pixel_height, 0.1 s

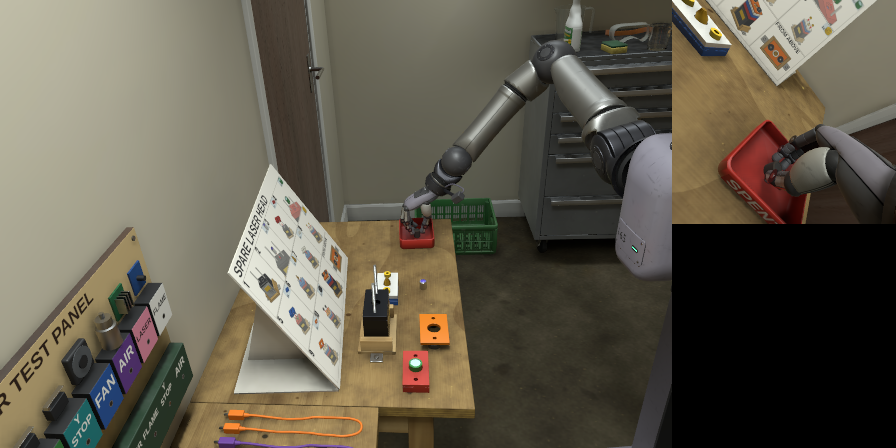R 137 707 1185, 1 100 0, -99 1 11, 11, tips 13 27 105, 18 51 106, 3 51 106, -11 44 102. Base. Camera 734, -5 49 87, 100 10 0

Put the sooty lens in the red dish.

R416226033500500500506t500497500i500503500m500505500r500505500 B500500500
